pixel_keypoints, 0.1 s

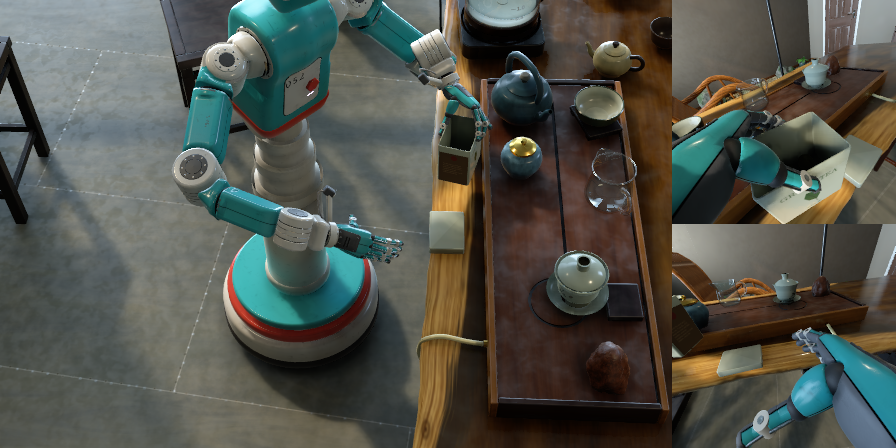R 72 11 1798, 55 -18 81, 78 47 -42, 63, tips 10 -21 73, 14 83 73, 3 84 74, -8 83 72, -20 80 58. L 226 -163 1872, -13 98 17, -93 -18 33, 57, tips 9 4 82, 14 -64 83, 3 -63 82, -8 -63 80, -19 -77 61. Camera 1507, -4 -63 -78

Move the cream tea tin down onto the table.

R503529500t500500500r500500501l500499501 L631266513605359512637368515t500482502i500510501m500508499r500504500l500500501
